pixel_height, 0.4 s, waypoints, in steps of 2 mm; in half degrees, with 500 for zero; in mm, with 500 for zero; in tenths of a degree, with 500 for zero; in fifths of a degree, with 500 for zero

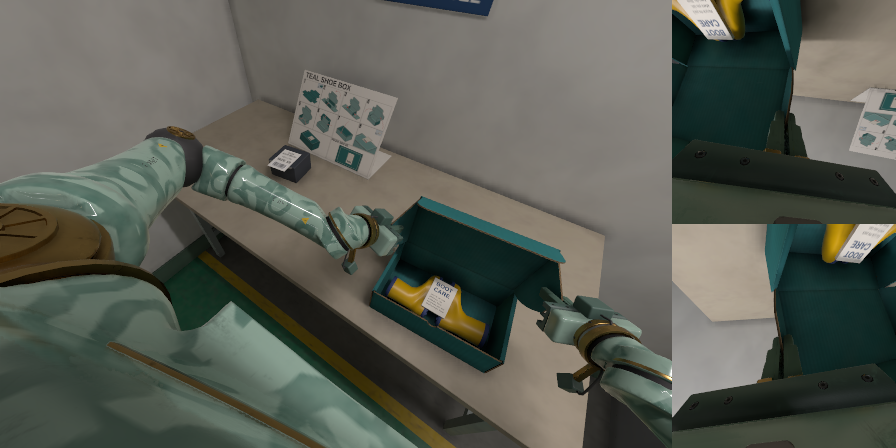R 414 486 229, 17 55 82, -98 2 18, 3. L 141 488 399, 66 55 51, -60 -2 80, 3. Base. Head 35 50. Camera 1473, 0 77 64, 100 0 0

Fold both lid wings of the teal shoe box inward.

R533296489513548498501 L402238488507454490501 B500500500
